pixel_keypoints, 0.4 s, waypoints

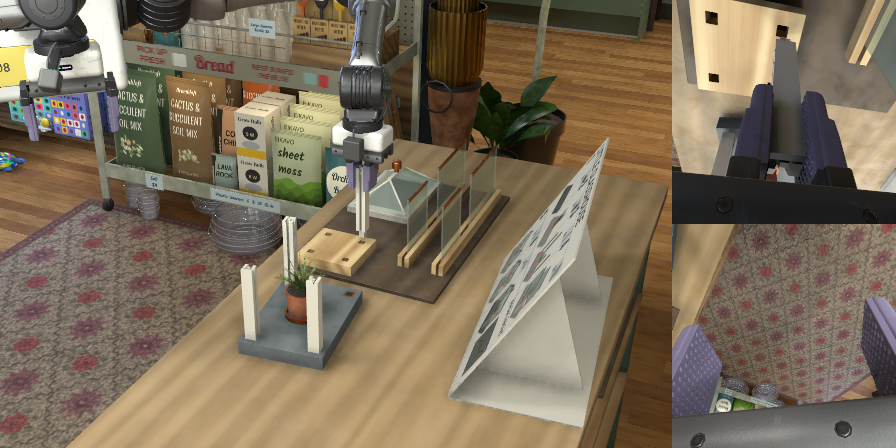R -354 -136 1216, 1 88 47, -96 14 -25, 94. L 47 -77 1595, 1 88 47, 90 20 -39, 18. Base. Camera 840, -1 -88 -47

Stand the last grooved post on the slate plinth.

R226219500 L516376413521478419509476414 B500500500
